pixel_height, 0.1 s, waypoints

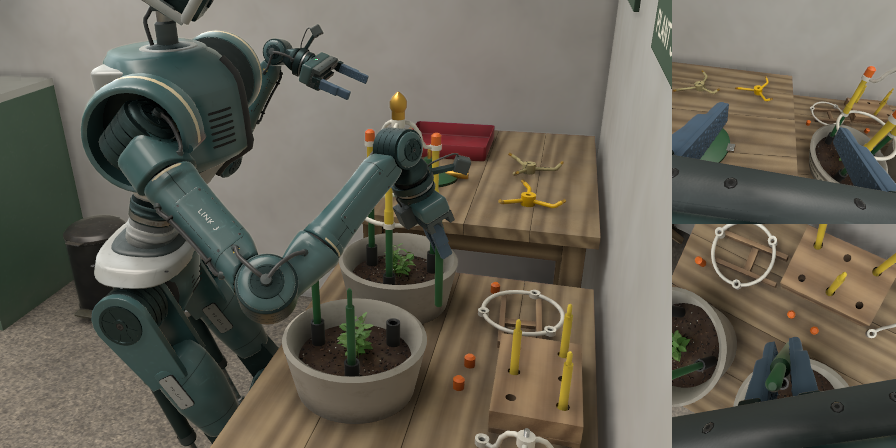R 161 517 1003, 37 92 14, 35 0 -94, 13. L 30 360 1554, 87 35 -34, -39 9 -92, 110. Base. Camera 776, -2 42 91, 100 4 0

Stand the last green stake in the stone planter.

R399241273500499501487 L353085416 B499500500
